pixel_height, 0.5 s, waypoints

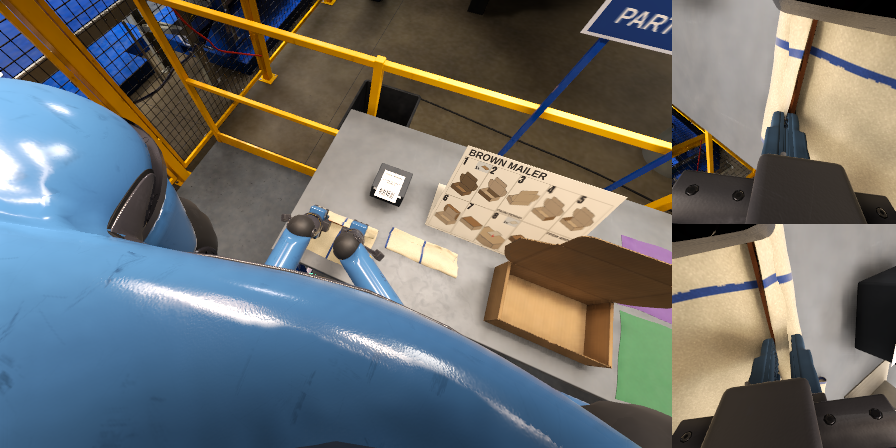R 83 836 333, 24 82 52, 33 -57 75, 16. L -41 836 385, 23 82 52, -33 57 -75, 2. Base. Camera 868, 0 92 40, 100 0 0

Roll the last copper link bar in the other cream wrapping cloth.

R359230033500500500506 L323217033501500500520 B500500500
